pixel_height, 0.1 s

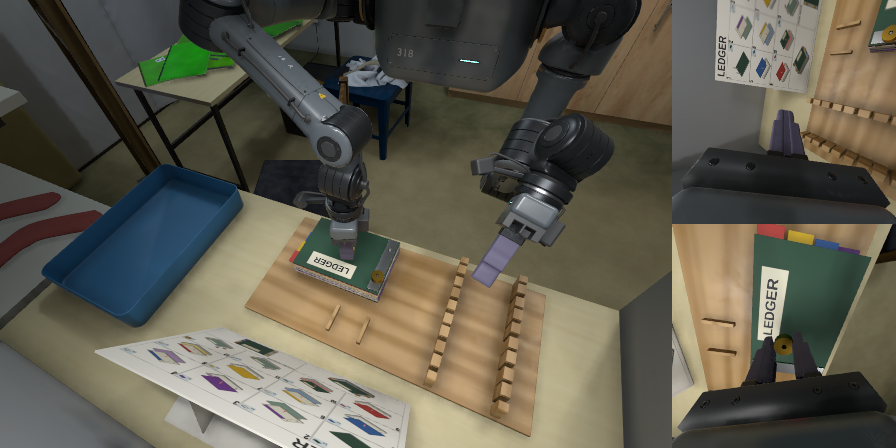R -18 604 430, 0 100 0, 10 0 99, 26. L 185 444 257, -53 65 -54, 29 74 60, 0. Base. Camera 704, -6 77 64, 100 7 0

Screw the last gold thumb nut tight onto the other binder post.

R369242102500483500474 L484274261500500500501
